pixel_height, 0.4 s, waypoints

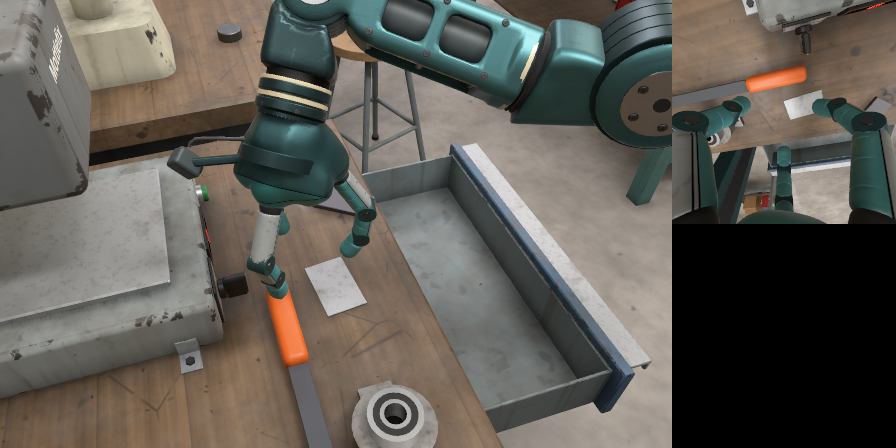R -46 410 378, 2 100 0, 44 -1 90, 77, tips 0 -51 153, 39 22 153, -39 22 153. Camera 530, -2 71 71, 100 3 0

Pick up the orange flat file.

R303271103500533501483t500507500i497498500m503498500
